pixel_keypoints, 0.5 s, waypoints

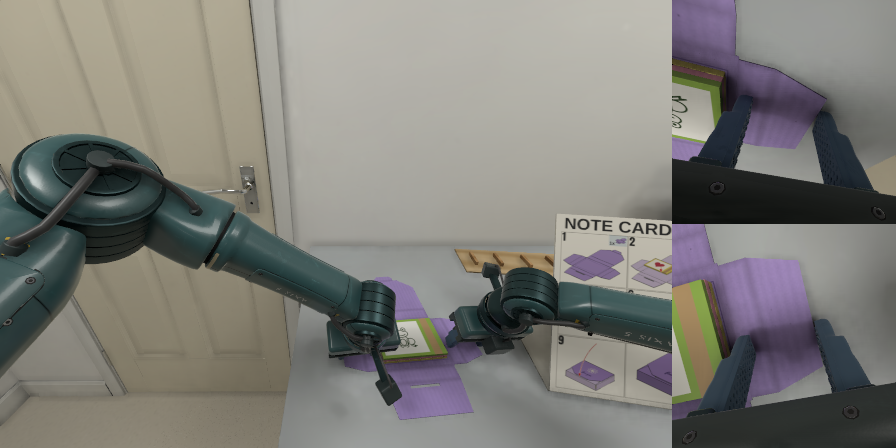R 256 230 530, -4 63 77, 100 -1 6, 49. L 39 240 508, -2 62 79, -99 7 -9, 50. Base. Camera 458, 0 -90 -45

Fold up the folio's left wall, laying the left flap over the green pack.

R662637496611669493641671498 L522657496505688501539680494 B500500500
